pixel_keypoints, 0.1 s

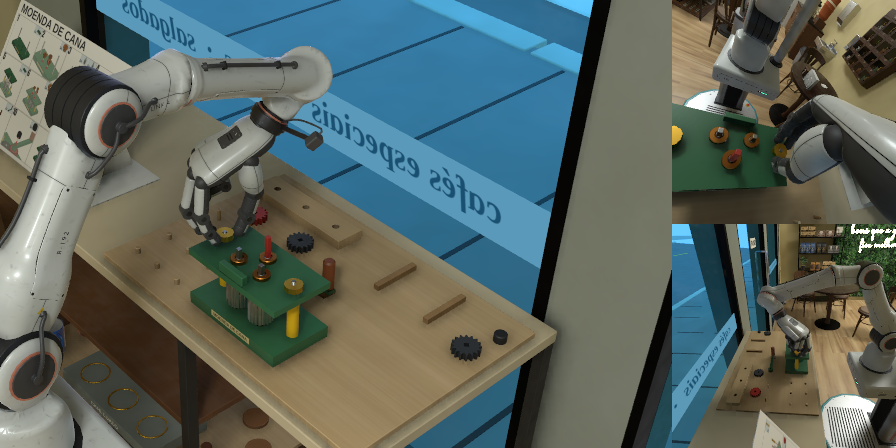R -186 8 1769, -5 82 57, -94 16 -31, 24, tips 21 42 177, 34 87 178, 9 88 178, -14 61 79, -31 59 72. Base. Camera 1176, 5 -82 -57

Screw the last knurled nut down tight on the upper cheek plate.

R388414500404501501375509499t500496500i500504500m500504500r499500500l501500500 B500500500
